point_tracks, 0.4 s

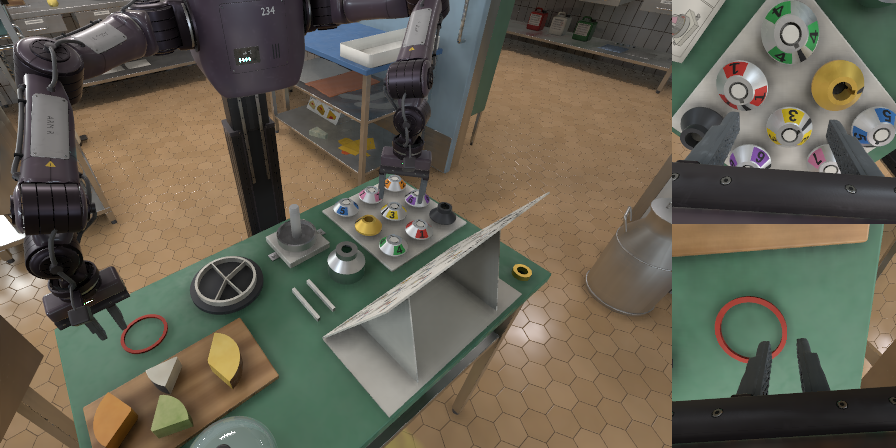R -426 196 685, 0 75 67, -78 42 -47, 24. L 161 -71 899, 1 75 67, -98 -14 17, 84. Base. Camera 1505, 0 -75 -67
0: (80.3, 286.9, 0.605)
1: (122.4, 320.3, 0.695)
2: (97.6, 333.2, 0.675)
10: (405.9, 152.1, 0.819)
11: (379.0, 191.7, 0.907)
12: (421.1, 197.1, 0.890)
base: (0.000, 0.000, 0.000)

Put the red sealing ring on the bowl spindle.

0: (89.1, 299.8, 0.627)
1: (128.8, 330.6, 0.717)
2: (105.0, 343.4, 0.697)
10: (405.8, 152.1, 0.819)
11: (378.9, 191.7, 0.907)
12: (421.0, 197.1, 0.890)
